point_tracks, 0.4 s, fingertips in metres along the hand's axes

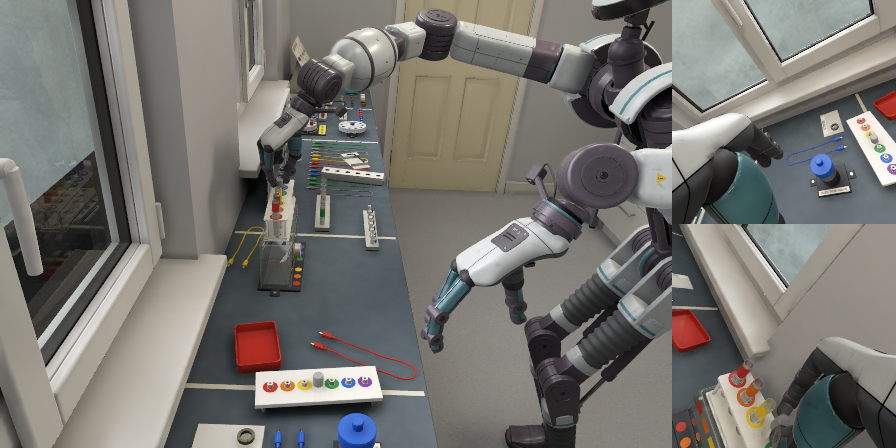R -139 -113 1287, -7 83 55, -83 25 -49, 3, tips 22 42 153, 24 75 155, 9 56 79. L 199 140 742, -4 88 48, 94 -13 32, 119, tips 22 14 152, 30 -130 154, 6 -130 154. Base. Camera 777, 4 -88 -48
0: (279.1, 131.6, 1.221)
1: (282.6, 176.1, 1.292)
2: (274.4, 178.0, 1.281)
3 thumb: (0.022, 0.042, 0.153)
4 index: (0.024, 0.075, 0.155)
5 middle: (0.009, 0.056, 0.079)
10: (491.0, 249.7, 0.684)
11: (516.3, 313.2, 0.763)
12: (432.3, 331.6, 0.720)
13 thumb: (0.022, 0.014, 0.152)
14 index: (0.030, -0.130, 0.154)
15 middle: (0.006, -0.130, 0.154)
base: (0.000, 0.000, 0.000)

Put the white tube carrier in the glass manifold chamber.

0: (279.4, 135.3, 1.225)
1: (282.2, 179.5, 1.296)
2: (275.0, 181.2, 1.286)
3 thumb: (0.023, 0.054, 0.150)
4 index: (0.026, 0.063, 0.151)
10: (491.0, 249.7, 0.684)
11: (516.4, 313.1, 0.763)
12: (432.4, 331.5, 0.719)
